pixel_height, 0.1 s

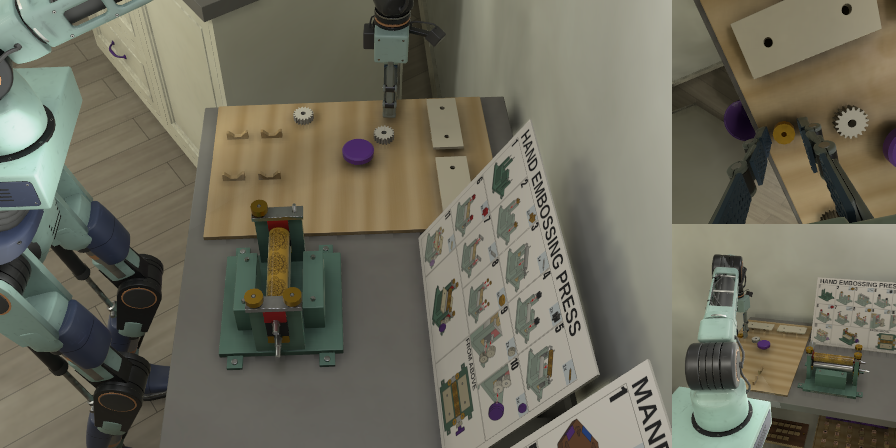R 70 1010 1188, -1 100 0, -8 0 -100, 38. Base. Camera 1046, -3 76 65, 100 3 0

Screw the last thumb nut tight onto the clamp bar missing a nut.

R389098036500500500476 B500500500
